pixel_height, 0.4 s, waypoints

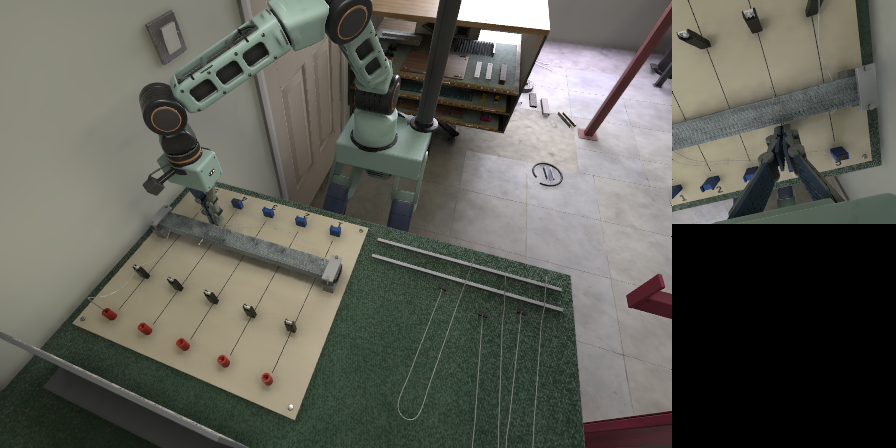R -297 584 493, 0 100 0, -94 0 34, 0. Base. Camera 644, -2 78 62, 100 2 0

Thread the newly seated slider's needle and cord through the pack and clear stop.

R212217060500500500499 B500500500
